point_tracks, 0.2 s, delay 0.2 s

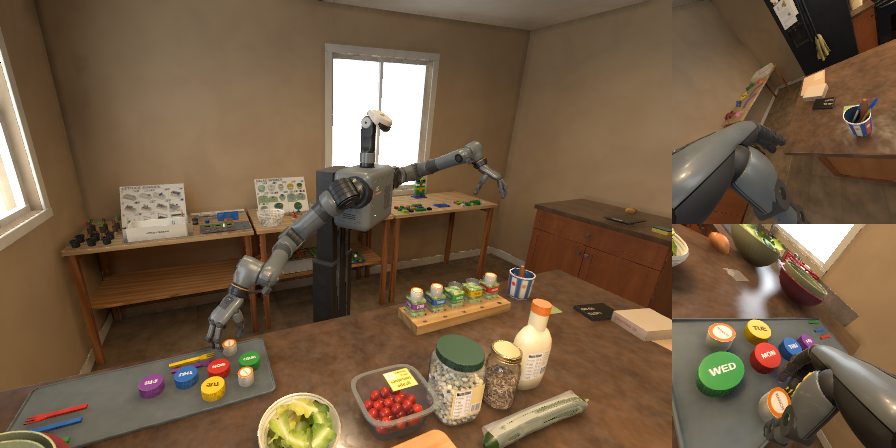R -324 352 982, 0 95 32, -64 25 -73, 53, tips 17 11 124, 27 81 125, 6 81 124, -13 40 66. L 723 -142 1525, -1 95 31, -87 -16 47, 96, tips 17 13 122, 29 -106 123, 6 -107 125, -18 -107 121. Base. Camera 701, 1 -95 -32
0: (223.6, 304.9, 0.943)
1: (238.5, 333.1, 1.009)
2: (217.1, 345.4, 0.955)
3: (0.017, 0.011, 0.124)
4: (0.027, 0.081, 0.125)
5: (0.006, 0.081, 0.124)
6: (-0.013, 0.040, 0.066)
10: (492.6, 167.4, 1.488)
11: (475.3, 191.5, 1.553)
12: (502.2, 194.4, 1.498)
13: (0.017, 0.013, 0.122)
14: (0.029, -0.106, 0.123)
15: (0.006, -0.107, 0.125)
16: (-0.018, -0.107, 0.121)
base: (0.000, 0.000, 0.000)

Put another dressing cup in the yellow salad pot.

0: (224.1, 307.4, 0.946)
1: (238.4, 335.6, 1.011)
2: (217.9, 347.5, 0.959)
3: (0.017, 0.013, 0.124)
10: (492.6, 167.4, 1.488)
11: (475.4, 191.5, 1.553)
12: (502.2, 194.5, 1.498)
